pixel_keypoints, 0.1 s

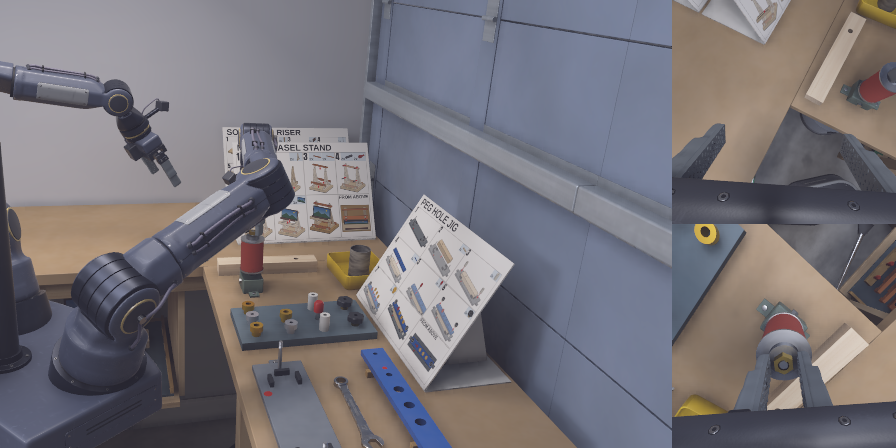R -200 11 1649, -7 94 34, -88 -22 42, 25. L -421 -121 1674, 33 73 60, 63 30 -71, 110. Base. Camera 747, 7 -94 -34

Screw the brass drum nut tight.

R418435500420507503413504497 L304366500 B500500500
